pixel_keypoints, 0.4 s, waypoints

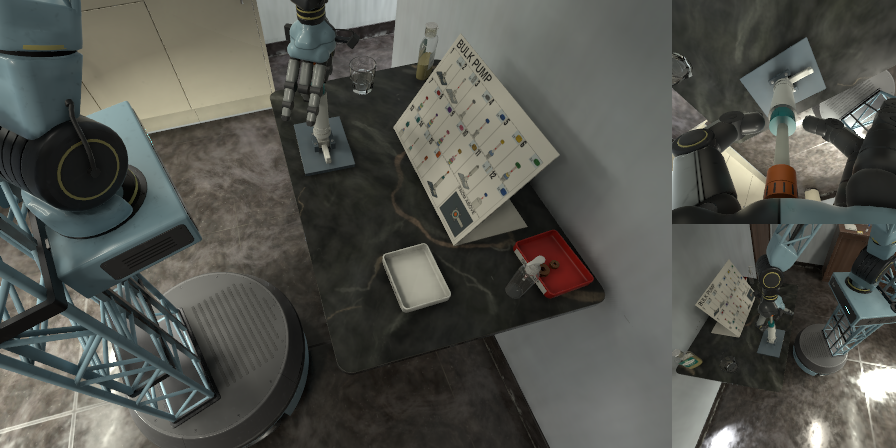R -43 -331 948, 4 55 84, -33 80 -50, 47, tips 0 -36 158, 30 124 158, 0 34 160, -30 124 158. Camera 1551, -4 -55 -83

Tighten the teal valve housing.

R475198452484261457476284460t500500500i500502498m500500500r500501499
